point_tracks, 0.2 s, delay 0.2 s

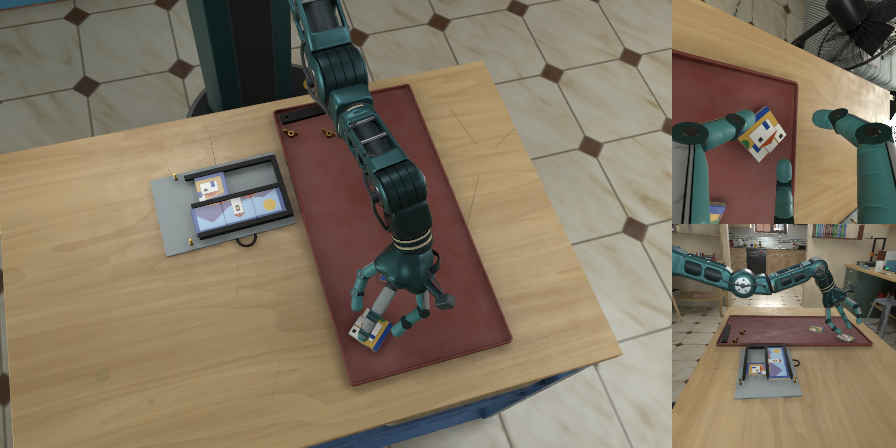R 62 158 1001, -41 81 42, -91 -31 -28, 70, tips 0 -43 152, 37 22 152, -38 22 153. Base. Camera 1028, 5 -43 -90
0: (406.9, 262.4, 0.951)
1: (397.6, 327.8, 1.013)
2: (348.2, 312.8, 0.989)
3: (0.000, -0.043, 0.152)
4: (0.037, 0.022, 0.152)
5: (-0.038, 0.022, 0.153)
base: (0.000, 0.000, 0.000)

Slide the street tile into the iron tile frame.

0: (404.2, 267.3, 0.969)
1: (395.2, 331.2, 1.032)
2: (346.8, 316.6, 1.007)
3: (0.000, -0.044, 0.153)
5: (-0.037, 0.022, 0.153)
